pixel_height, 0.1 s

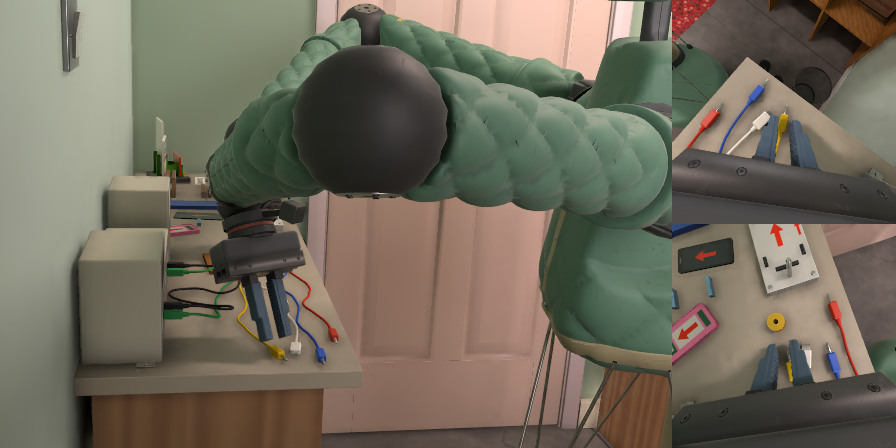R -139 419 1500, -4 87 50, 100 0 9, 16. L -59 414 1007, 28 87 -41, -83 0 -56, 16. Camera 448, 1 26 97, 100 -5 0

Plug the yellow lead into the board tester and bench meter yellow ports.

R248233019500500500500 L273333028
